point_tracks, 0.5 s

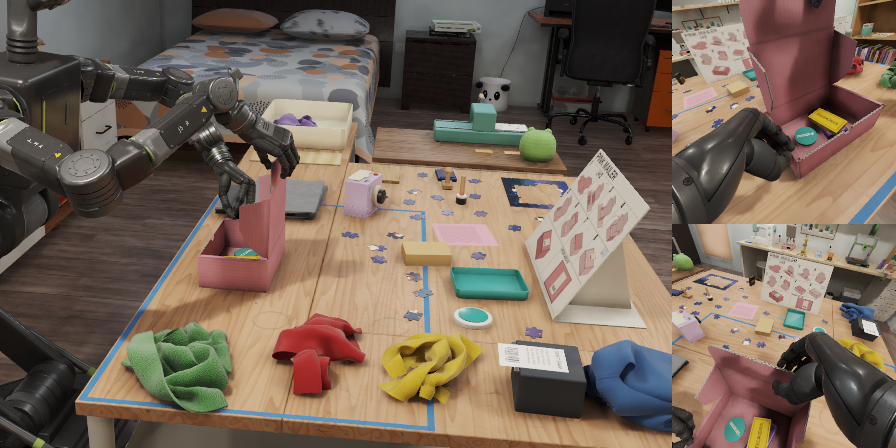R -126 -127 1717, 3 65 76, 99 7 -10, 20, tips 15 29 124, 21 64 125, 4 64 126, -13 65 122, -27 67 110. L -248 -24 1943, -8 98 -17, -94 -2 34, 0, tips 13 -38 121, 23 -49 125, 3 -51 126, -13 -51 122, -28 -53 109. Base. Camera 1523, 4 -93 -37
0: (271.3, 121.4, 1.626)
1: (267.1, 162.8, 1.719)
2: (285.4, 164.0, 1.715)
3: (0.015, 0.029, 0.124)
4: (0.021, 0.064, 0.125)
5: (0.004, 0.064, 0.126)
6: (-0.013, 0.065, 0.122)
7: (-0.027, 0.067, 0.110)
10: (237.8, 164.9, 1.963)
11: (229.0, 213.0, 1.947)
12: (236.4, 213.1, 1.940)
13: (0.013, -0.038, 0.121)
14: (0.023, -0.049, 0.125)
15: (0.003, -0.051, 0.126)
16: (-0.013, -0.051, 0.122)
17: (-0.028, -0.053, 0.109)
base: (0.000, 0.000, 0.000)

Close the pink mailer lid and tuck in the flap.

0: (271.6, 121.6, 1.626)
1: (269.9, 163.1, 1.718)
2: (283.1, 164.0, 1.715)
3: (0.015, 0.034, 0.124)
4: (0.021, 0.059, 0.125)
5: (0.004, 0.058, 0.126)
6: (-0.013, 0.058, 0.122)
7: (-0.027, 0.060, 0.110)
10: (237.9, 169.1, 1.966)
11: (228.9, 217.1, 1.952)
12: (236.3, 217.4, 1.945)
13: (0.017, -0.062, 0.111)
14: (0.021, -0.040, 0.120)
15: (0.004, -0.043, 0.121)
17: (-0.027, -0.054, 0.109)
